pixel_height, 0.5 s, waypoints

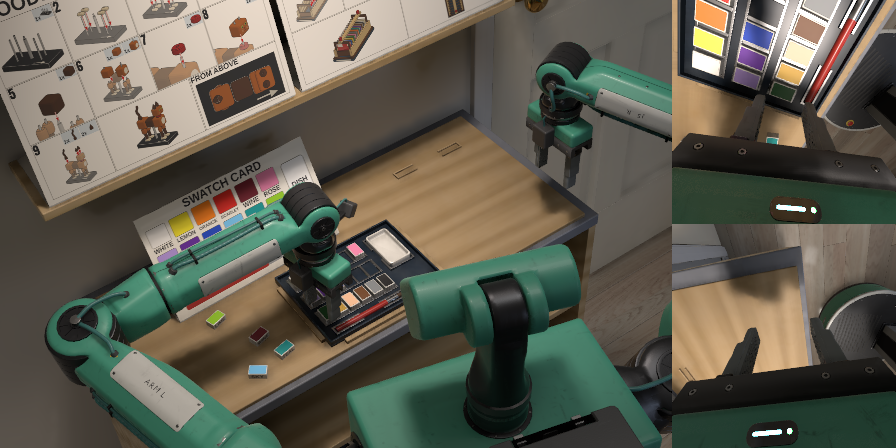R 280 1212 1350, 0 100 -1, 55 -1 -84, 60. L -126 1275 1128, 0 100 0, 70 0 -71, 44. Base. Camera 1331, -6 70 72, 100 8 0

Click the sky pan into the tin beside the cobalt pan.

R554169120500500500500 L261353047500432500500 B500500500
